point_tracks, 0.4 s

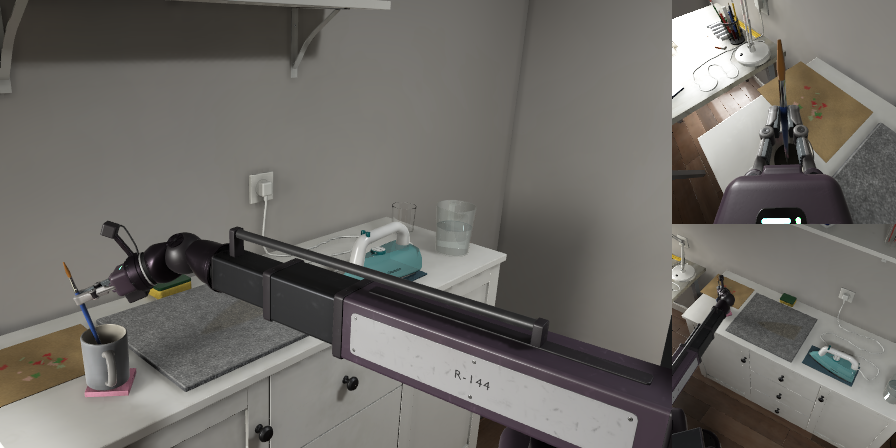R -445 127 1066, -92 39 2, -12 -32 94, 8. Camera 660, 3 -95 -32
0: (144.8, 268.9, 1.064)
1: (80.1, 298.7, 1.053)
2: (84.4, 291.9, 1.079)

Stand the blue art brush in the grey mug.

0: (134.3, 272.9, 1.063)
1: (74.7, 308.2, 1.061)
2: (77.9, 303.1, 1.080)
